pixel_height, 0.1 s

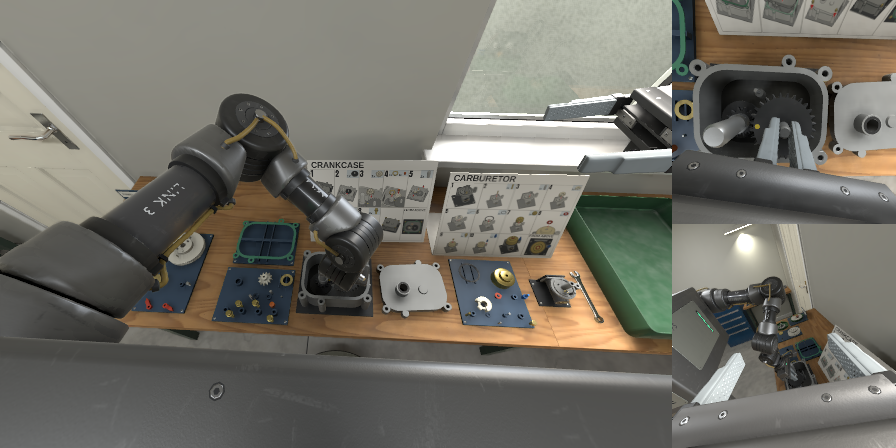R 309 200 275, -96 24 15, 18 8 98, 110. L 28 637 261, 7 95 31, 97 0 -23, 14. Base. Head 3 56. Camera 749, 0 83 56, 100 0 0

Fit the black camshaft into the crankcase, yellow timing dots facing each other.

R573134549 L345274109499500501486 B500500500 E500500
